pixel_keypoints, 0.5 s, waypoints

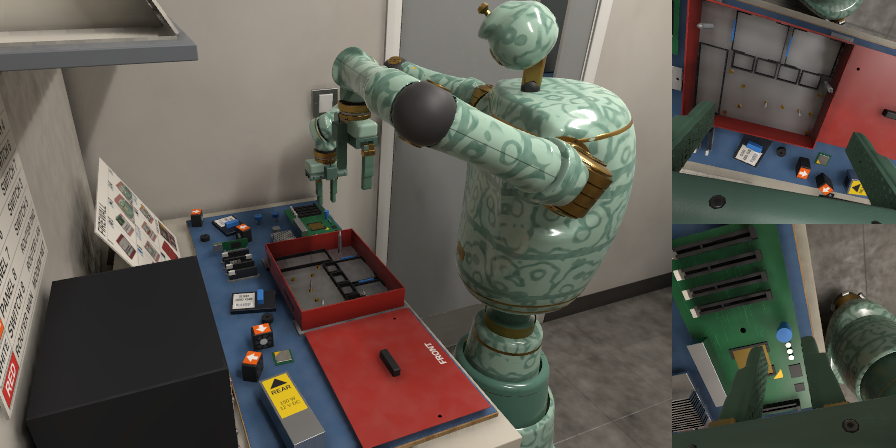R -28 -73 1462, 0 88 48, 93 -18 33, 29. L 37 -108 1063, 0 88 47, 40 43 -81, 110. Base. Camera 703, 1 -89 -46

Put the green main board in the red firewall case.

R489410505482470505497466505 L518383396544487412491459391 B500500500
